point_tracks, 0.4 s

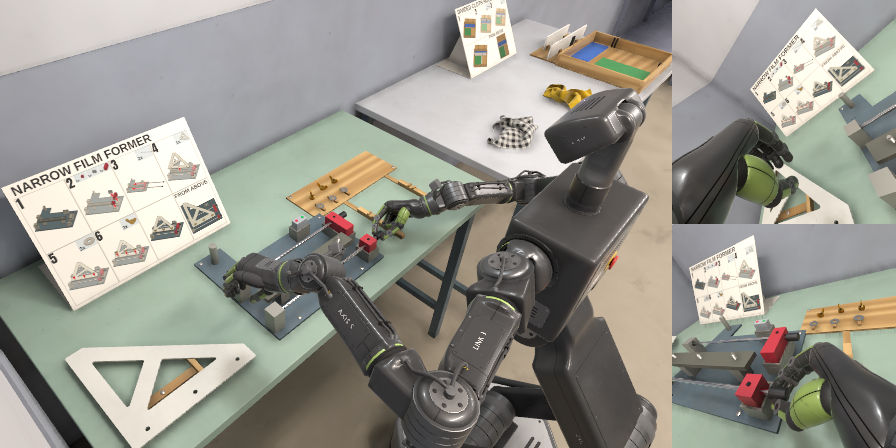R 120 26 1363, -58 81 -8, -73 -48 49, 10, tips 15 34 124, 22 60 125, 6 57 125, -10 43 56, -22 42 51. L -178 137 1009, -42 64 64, 75 65 -14, 18, tips 15 -31 125, 21 -64 126, 3 -64 125, -13 -64 121, -28 -66 110. Base. Camera 980, 5 -74 -67
0: (404.3, 197.3, 1.373)
1: (383.4, 235.4, 1.356)
2: (375.0, 230.1, 1.370)
3: (0.015, 0.034, 0.124)
4: (0.022, 0.060, 0.125)
5: (0.006, 0.057, 0.125)
6: (-0.010, 0.043, 0.056)
7: (-0.022, 0.042, 0.051)
10: (266.8, 255.6, 0.931)
11: (253.6, 297.2, 1.006)
12: (240.0, 284.7, 1.011)
13: (0.015, -0.031, 0.125)
14: (0.021, -0.064, 0.126)
15: (0.003, -0.064, 0.125)
16: (-0.013, -0.064, 0.121)
17: (-0.028, -0.066, 0.110)
base: (0.000, 0.000, 0.000)

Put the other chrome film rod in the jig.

0: (402.8, 198.7, 1.369)
1: (380.4, 236.0, 1.355)
2: (374.8, 232.4, 1.364)
3: (0.017, 0.059, 0.114)
4: (0.020, 0.043, 0.119)
5: (0.006, 0.047, 0.120)
6: (-0.010, 0.042, 0.056)
7: (-0.021, 0.041, 0.051)
10: (266.8, 255.5, 0.931)
11: (253.7, 297.2, 1.006)
12: (240.0, 284.6, 1.011)
14: (0.021, -0.063, 0.126)
15: (0.004, -0.064, 0.125)
16: (-0.012, -0.064, 0.121)
17: (-0.027, -0.065, 0.109)
